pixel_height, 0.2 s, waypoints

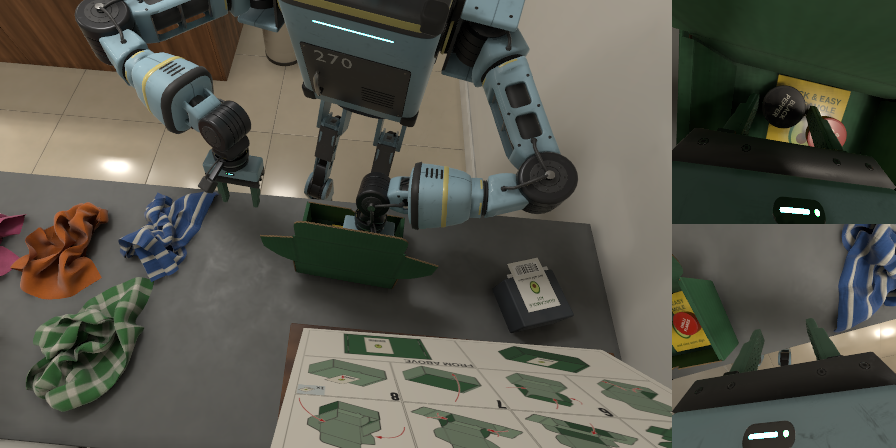R -193 759 436, -4 99 -16, -98 -1 17, 60. L 89 869 330, -5 94 -34, -99 1 17, 67. Base. Camera 896, 3 90 44, 100 -3 0

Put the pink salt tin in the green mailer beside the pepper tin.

L364253074500500500500 B500500500
